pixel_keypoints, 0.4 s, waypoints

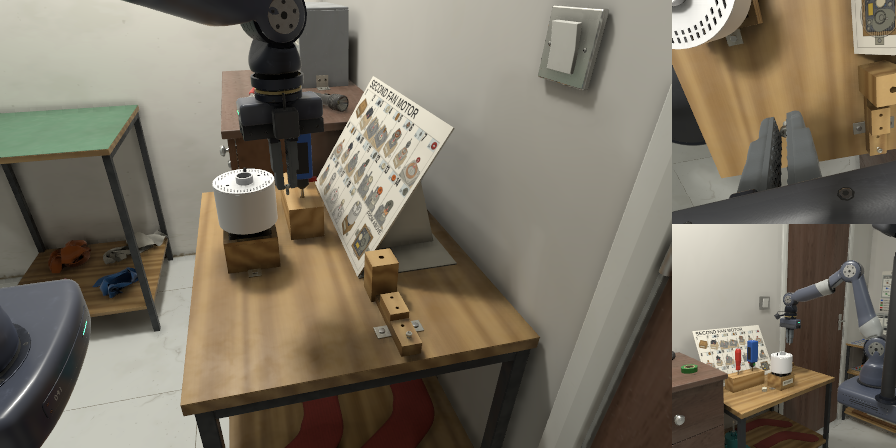R -75 -67 641, 2 87 50, 95 -17 26, 8. Base. Camera 468, -1 -87 -50

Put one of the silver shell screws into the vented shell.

R408297550414417540422410551 B500500500
